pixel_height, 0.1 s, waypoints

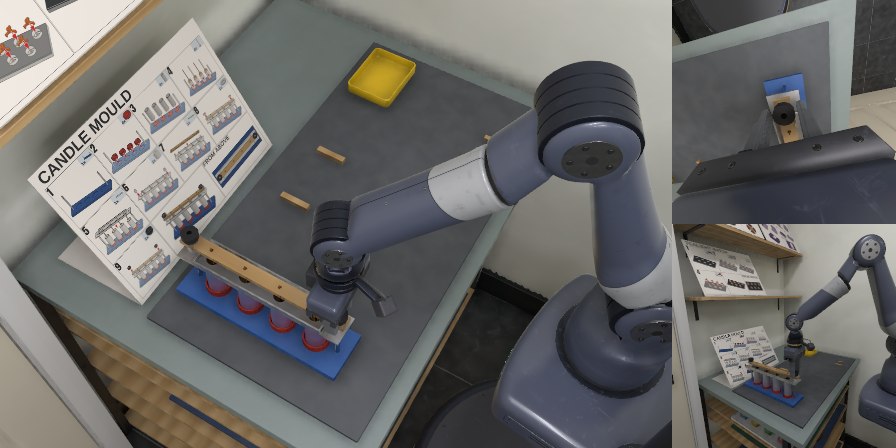R 14 1011 515, 0 100 0, -45 0 -89, 37. Base. Camera 1166, 1 83 56, 100 -1 0

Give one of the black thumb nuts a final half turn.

R337314155500493500484 B500500500
